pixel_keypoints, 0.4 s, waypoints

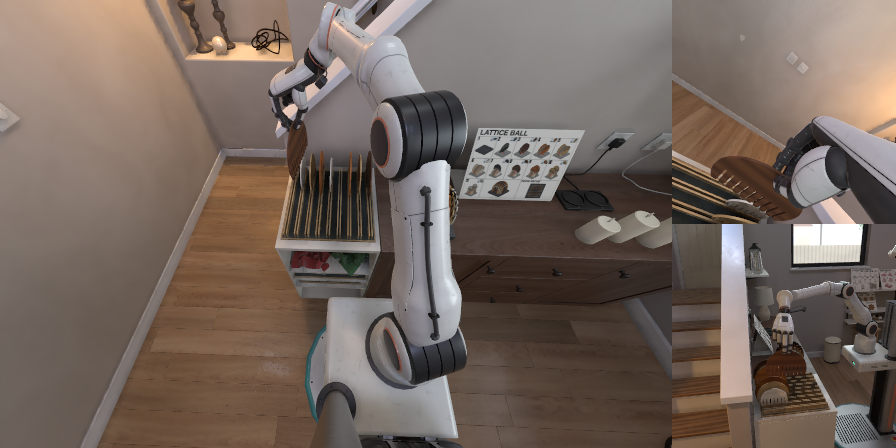R -144 -332 743, -4 47 88, -98 -17 4, 0, tips 21 56 176, 33 77 178, 8 77 177, -14 60 80, -31 59 72. Base. Camera 811, 0 -54 -84

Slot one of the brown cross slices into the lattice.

R492302477494356479491355481t502512496i499495498m500495498r500500500l501500500 B500500500
